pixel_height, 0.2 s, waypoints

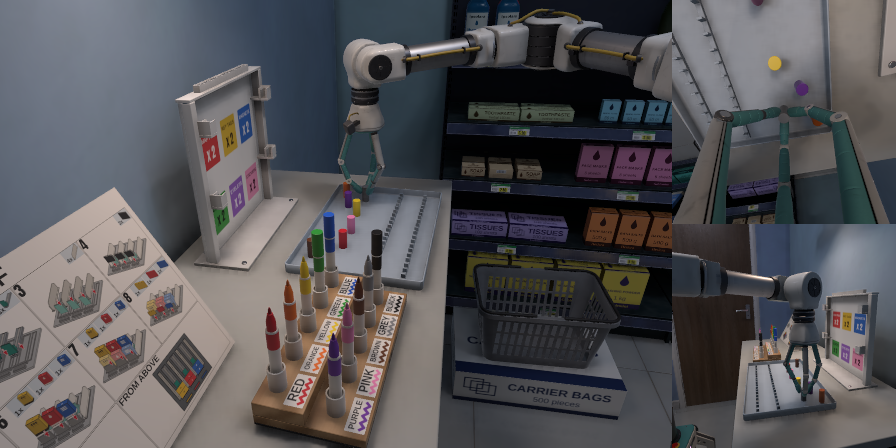R 56 451 1035, 1 100 0, -55 0 84, 11, tips 0 -12 198, 10 6 199, -10 6 198. Base. Camera 487, -1 46 89, 100 3 0

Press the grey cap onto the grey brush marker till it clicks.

R365178068500500500504t500519493i476485489m524485489
